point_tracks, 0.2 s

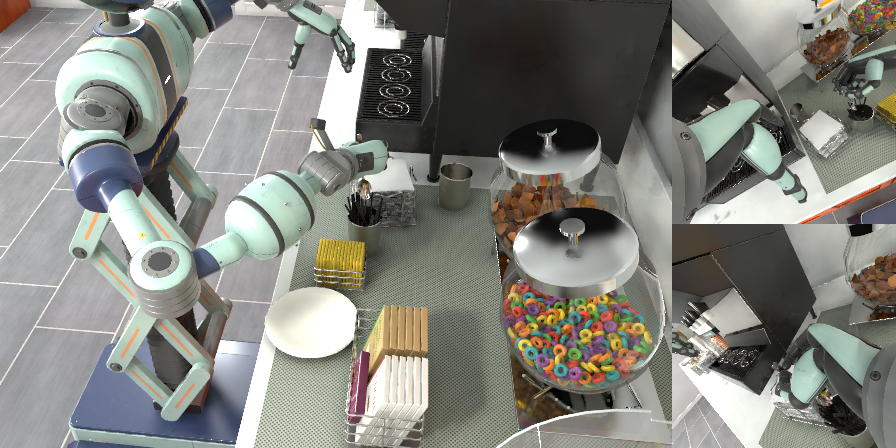R 49 -156 1323, -14 -25 96, 99 -8 13, 0, tips 17 37 106, 19 54 107, 6 44 70, -10 41 62. L -33 -332 1389, 1 77 63, -99 -6 9, 96, tips 15 12 123, 21 -106 124, 4 -106 125, -13 -107 122. Camera 947, 0 -77 -64
0: (371.5, 153.7, 1.208)
1: (354.7, 145.2, 1.322)
2: (364.6, 144.6, 1.325)
3: (0.017, 0.037, 0.106)
4: (0.019, 0.054, 0.107)
5: (0.006, 0.044, 0.070)
6: (-0.010, 0.041, 0.062)
10: (317.9, 8.1, 1.313)
11: (291.9, 63.1, 1.394)
12: (346.9, 65.3, 1.384)
13: (0.015, 0.012, 0.123)
14: (0.021, -0.106, 0.124)
15: (0.004, -0.106, 0.125)
16: (-0.013, -0.107, 0.122)

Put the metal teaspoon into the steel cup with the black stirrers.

0: (371.2, 173.4, 1.223)
1: (354.5, 163.2, 1.337)
2: (364.2, 162.6, 1.339)
3: (0.018, 0.040, 0.105)
4: (0.020, 0.052, 0.106)
5: (0.006, 0.043, 0.070)
10: (317.6, 8.1, 1.312)
11: (291.6, 63.1, 1.394)
12: (346.6, 65.3, 1.384)
